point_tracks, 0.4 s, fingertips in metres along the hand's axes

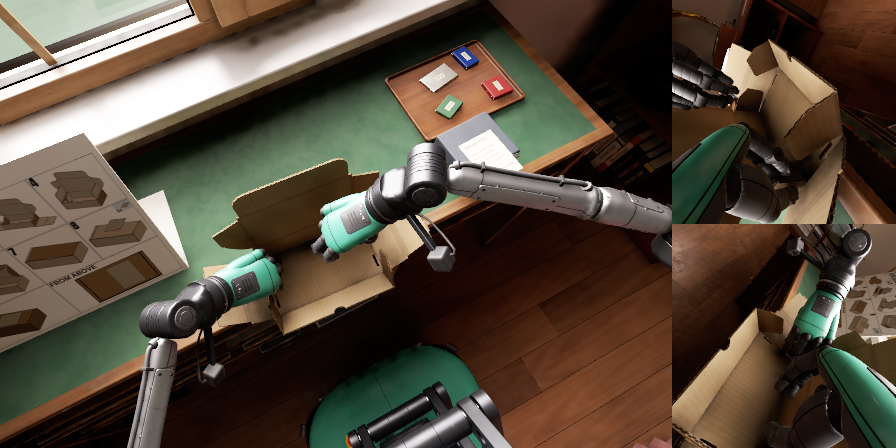R 18 36 627, -1 23 97, -93 36 -9, 34, tips 15 22 124, 24 71 125, 6 72 125, -9 40 66, -22 39 59. L -134 95 685, -10 -7 99, -95 31 -7, 0, tips 15 -36 124, 26 -48 125, 6 -49 125, -10 -43 56, -22 -42 51. Base. Camera 1476, -5 -36 -93
0: (348.7, 229.4, 0.510)
1: (360.4, 238.3, 0.629)
2: (331.1, 250.0, 0.624)
3 thumb: (0.015, 0.022, 0.124)
4 index: (0.024, 0.071, 0.125)
5 middle: (0.006, 0.072, 0.125)
6 ring: (-0.009, 0.040, 0.066)
7 little: (-0.022, 0.039, 0.059)
10: (255.9, 289.6, 0.565)
11: (258.3, 275.4, 0.684)
12: (268.6, 272.0, 0.685)
13 thumb: (0.015, -0.036, 0.124)
14 index: (0.026, -0.048, 0.125)
15 middle: (0.006, -0.049, 0.125)
16 ring: (-0.010, -0.043, 0.056)
17 little: (-0.022, -0.042, 0.051)
base: (0.000, 0.000, 0.000)

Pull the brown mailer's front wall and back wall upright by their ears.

0: (384.0, 236.1, 0.497)
1: (386.4, 237.2, 0.618)
2: (356.6, 249.4, 0.613)
4 index: (0.024, 0.072, 0.125)
5 middle: (0.006, 0.071, 0.125)
6 ring: (-0.010, 0.040, 0.066)
7 little: (-0.022, 0.039, 0.060)
10: (256.5, 291.6, 0.571)
11: (259.2, 277.7, 0.689)
12: (269.5, 274.5, 0.691)
13 thumb: (0.018, -0.058, 0.116)
14 index: (0.019, -0.035, 0.119)
15 middle: (0.005, -0.044, 0.122)
16 ring: (-0.011, -0.043, 0.056)
17 little: (-0.021, -0.041, 0.051)
